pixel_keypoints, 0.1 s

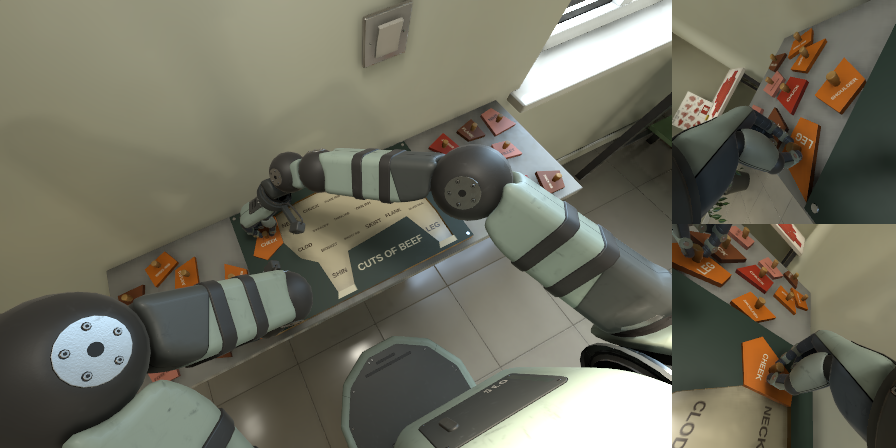R -158 21 682, 10 49 87, -99 16 2, 4, tips 12 28 105, 13 51 105, 5 37 60, -9 34 53. L -186 200 605, 7 41 91, 99 -12 -2, 5, tips 13 -25 104, 13 -48 105, 5 -37 60, -8 -34 53. Base. Camera 649, -6 -42 -91

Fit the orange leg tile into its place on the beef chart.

R410469500435511500422514500t500498500i500502500m500500500r500500500 L380636500410648500401650500t500497500i500503500m500500500r500500500 B500500500
